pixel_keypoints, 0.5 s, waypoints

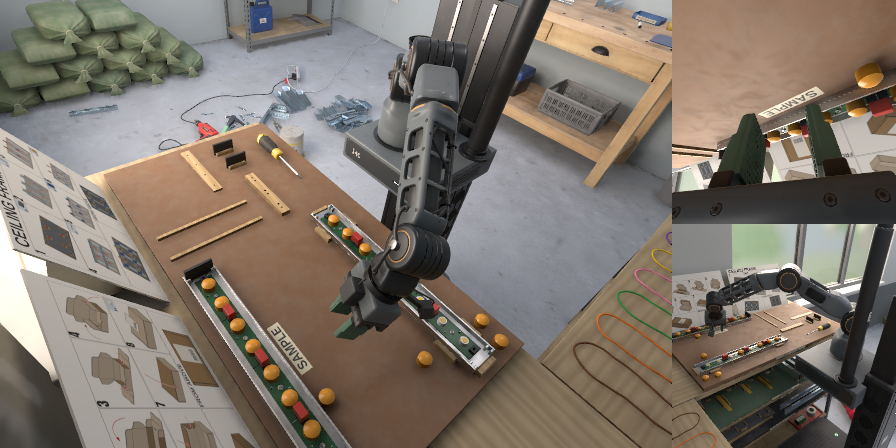R 15 163 666, -54 65 54, 17 71 -68, 38. Base. Camera 680, 9 -70 -71

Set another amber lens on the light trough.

R537652468480716400503760411 B500500500
